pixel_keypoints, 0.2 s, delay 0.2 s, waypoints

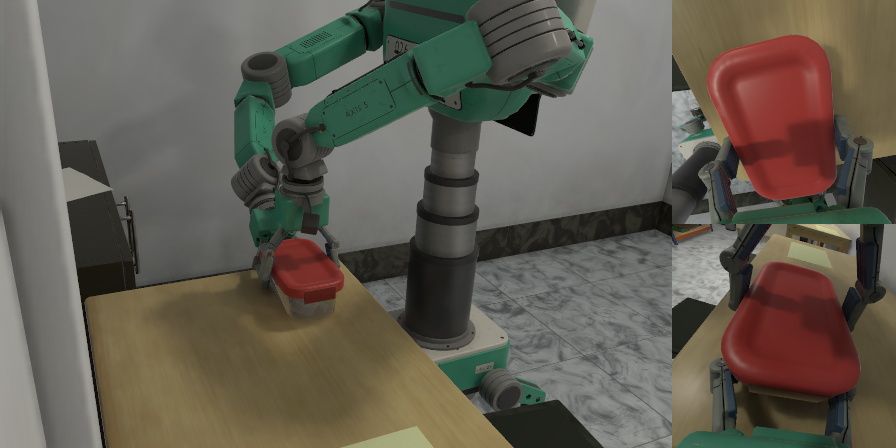R -75 89 1097, 32 79 -53, -92 13 -37, 78. L -58 74 1050, -5 92 40, -92 12 -38, 101. Base. Camera 543, 3 -91 -40

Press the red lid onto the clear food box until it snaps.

R435494499491568506416588493 L465465499422578497502558502 B501500500
